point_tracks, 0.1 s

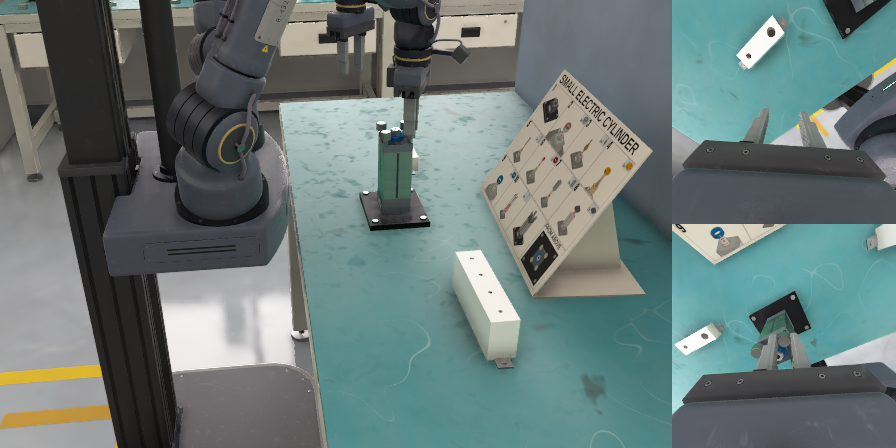R 140 -183 1351, 2 88 48, -27 47 -84, 18. L 33 -346 1585, 1 88 48, -62 38 -68, 43. Base. Camera 680, -1 -88 -48
0: (411.9, 62.1, 1.293)
1: (411.5, 121.8, 1.367)
2: (407.8, 128.9, 1.335)
10: (350.0, 9.3, 1.527)
11: (341.4, 68.5, 1.563)
12: (358.8, 61.8, 1.606)
base: (0.000, 0.000, 0.000)

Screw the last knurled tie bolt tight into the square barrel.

0: (412.3, 62.5, 1.293)
1: (413.1, 124.1, 1.358)
2: (406.4, 127.0, 1.345)
10: (350.0, 9.3, 1.527)
11: (341.3, 68.5, 1.563)
12: (358.8, 61.7, 1.606)
